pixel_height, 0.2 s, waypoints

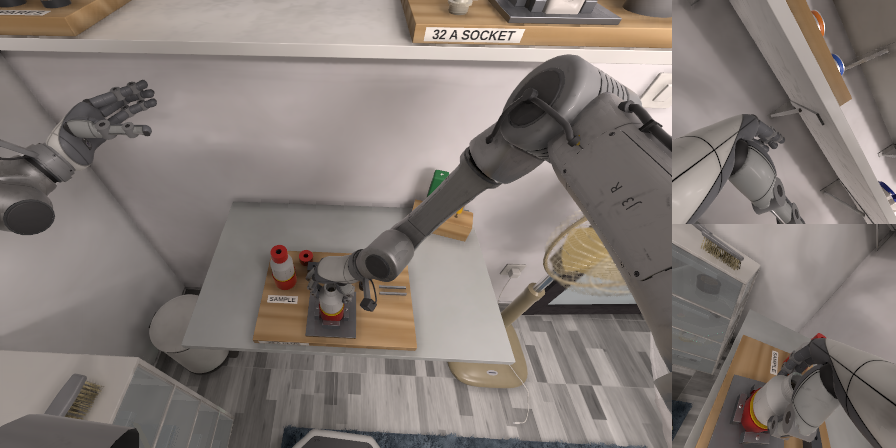R -12 684 343, -1 100 -1, -93 0 37, 51, tips 13 15 134, 26 82 135, 7 83 135, -11 46 60. L -334 279 491, 94 -10 33, 33 3 -94, 104, tips 9 10 133, 25 -112 135, 7 -113 135, -11 -113 131. Camera 819, 0 77 64, 100 0 0

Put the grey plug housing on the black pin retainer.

R330294133501533499485t501524496i499490498m500490498r500499501 L140106540500500500500
